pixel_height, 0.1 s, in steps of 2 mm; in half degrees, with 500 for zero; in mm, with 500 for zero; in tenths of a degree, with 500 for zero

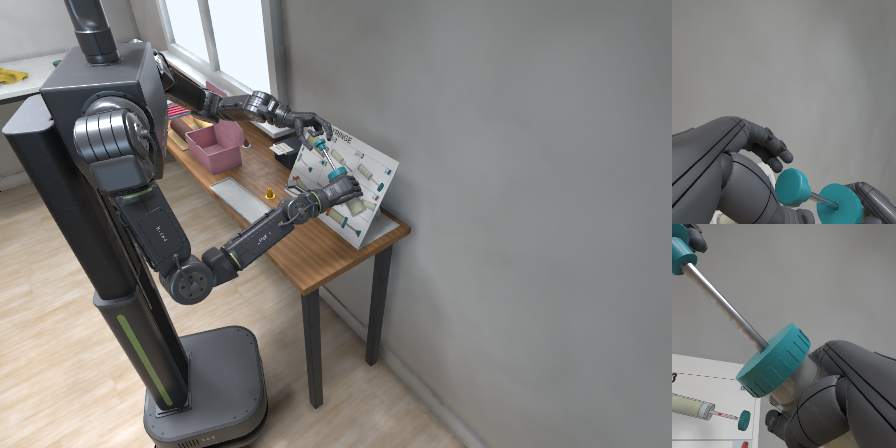R 44 621 899, 45 54 71, 74 -67 3, 0, tips 14 30 102, 18 47 103, 4 35 98, -10 41 100, -23 54 91. L -45 517 965, 49 59 -64, -87 39 -30, 44, tips 13 -11 105, 20 -68 105, 5 -67 105, -9 -34 56, -18 -33 50. Base. Camera 1725, 0 64 77, 100 0 0

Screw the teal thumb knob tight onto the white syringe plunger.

R350186552500500500500t501521492i500491497m500499499r500499500l500499500 L319140605497503500499t500498500i500501500m500501500r500500500l500500500 B500500500
